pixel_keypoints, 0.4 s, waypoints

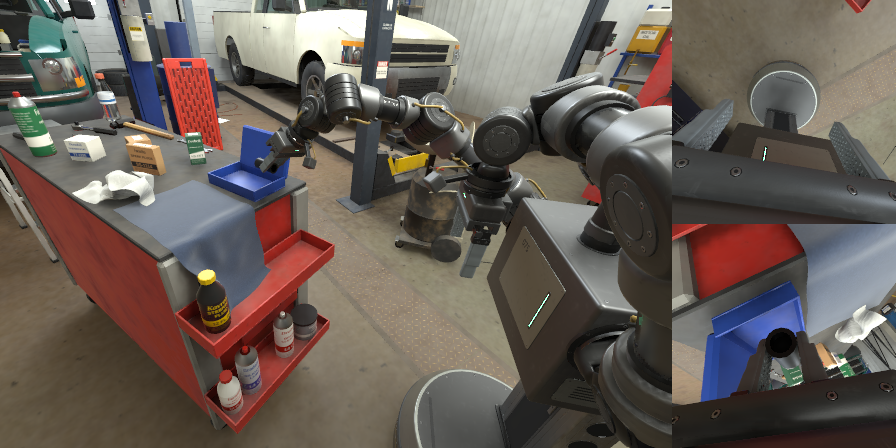R -183 -158 831, -67 47 57, -54 21 -81, 29. L 230 46 552, -5 83 55, 18 -53 83, 110. Camera 1368, 5 -83 -55

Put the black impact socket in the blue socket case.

R448378527425410518421413548 L645448500
